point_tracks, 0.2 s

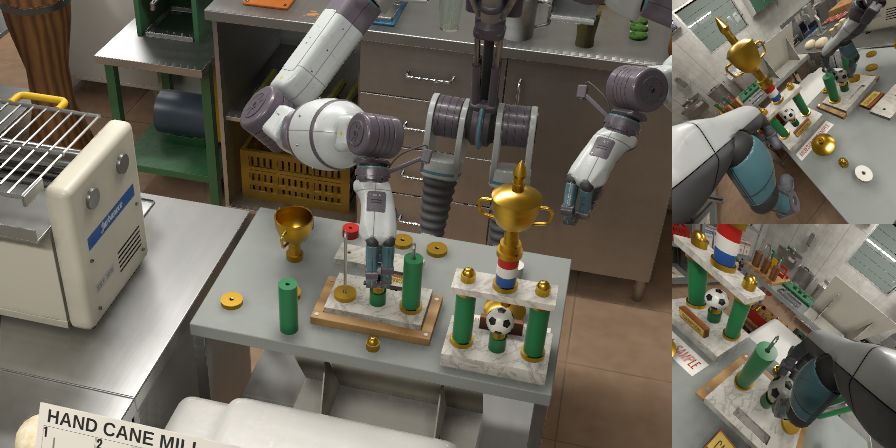R 81 86 1872, -2 81 58, -7 58 -81, 36, tips 21 30 153, 34 86 155, 9 86 154. L 456 -16 1852, -1 81 59, 57 -48 67, 29, tips 24 -24 133, 24 -92 135, 9 -54 93. Base. Camera 1273, 0 -81 -58
0: (380.9, 216.3, 1.803)
1: (378.7, 259.4, 1.895)
2: (377.6, 277.7, 1.850)
3: (0.021, 0.030, 0.153)
4: (0.034, 0.086, 0.155)
5: (0.009, 0.086, 0.154)
10: (590.1, 159.8, 1.782)
11: (585.3, 208.2, 1.869)
12: (574.5, 220.7, 1.836)
13: (0.024, -0.024, 0.133)
14: (0.024, -0.092, 0.135)
15: (0.009, -0.054, 0.093)
base: (0.000, 0.000, 0.000)

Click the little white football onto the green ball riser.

0: (380.8, 223.8, 1.811)
1: (378.4, 268.6, 1.898)
2: (377.6, 282.2, 1.865)
3: (0.026, 0.071, 0.137)
4: (0.031, 0.064, 0.148)
5: (0.008, 0.067, 0.147)
10: (590.0, 160.5, 1.781)
11: (585.4, 208.7, 1.869)
12: (574.5, 221.5, 1.835)
13: (0.024, -0.023, 0.134)
15: (0.009, -0.055, 0.092)
